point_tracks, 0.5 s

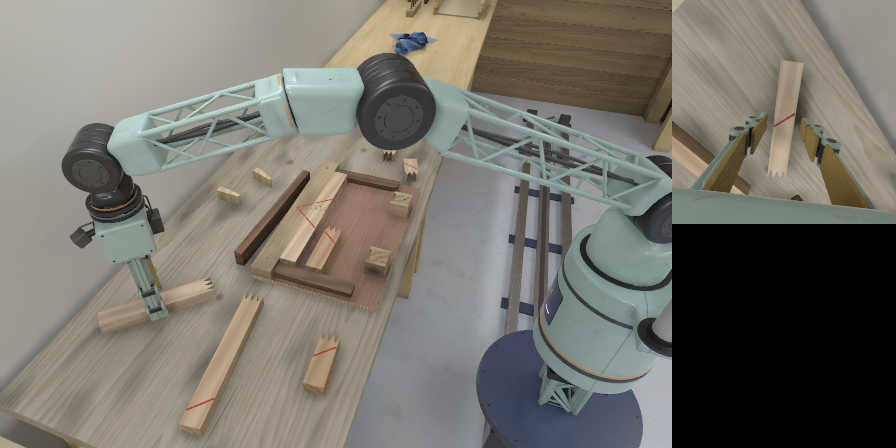R -376 149 956, 0 75 66, -42 -60 68, 65. Base. Camera 786, 0 -75 -66
0: (136.5, 254.1, 0.877)
1: (156.3, 309.9, 0.927)
2: (150.2, 280.7, 0.985)
base: (0.000, 0.000, 0.000)

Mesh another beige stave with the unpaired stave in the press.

0: (136.9, 255.2, 0.879)
1: (155.0, 303.7, 0.943)
2: (151.7, 288.2, 0.974)
